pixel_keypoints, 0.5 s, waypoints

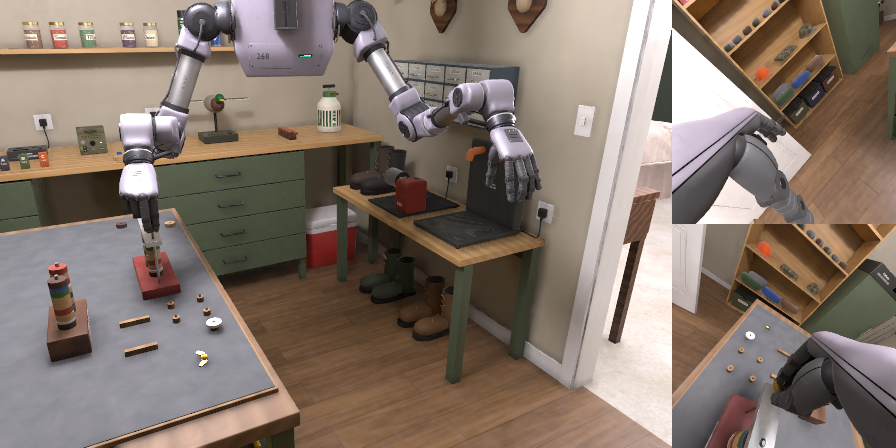R -410 3 1102, 0 93 35, 30 34 -89, 5, tips 15 34 125, 21 53 125, 5 55 125, -12 43 56, -28 40 51. L 380 -81 1128, 0 93 36, -21 -35 91, 96, tips 15 12 123, 26 -105 124, 5 -106 125, -16 -106 122, -40 -102 103. Base. Camera 584, 0 -93 -36

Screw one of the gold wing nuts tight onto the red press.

R310422500318497498317502503t500516495i500496498m500489495r500500500l500499501 L670368500 B500500500
